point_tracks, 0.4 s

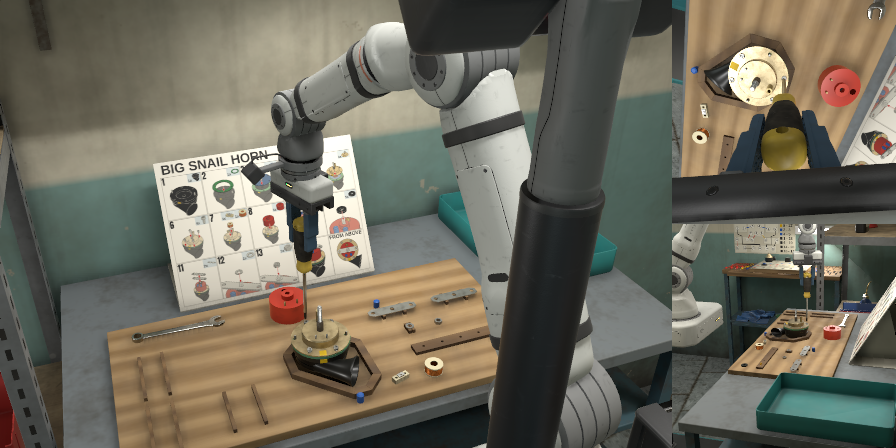R -56 25 1166, 0 88 48, -64 -37 68, 31. Base. Camera 1704, -1 -87 -50
0: (299.9, 172.5, 1.108)
1: (311.2, 243.7, 1.148)
2: (292.6, 231.9, 1.183)
base: (0.000, 0.000, 0.000)

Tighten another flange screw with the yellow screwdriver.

0: (299.2, 172.5, 1.109)
1: (314.3, 237.0, 1.168)
2: (289.5, 238.8, 1.164)
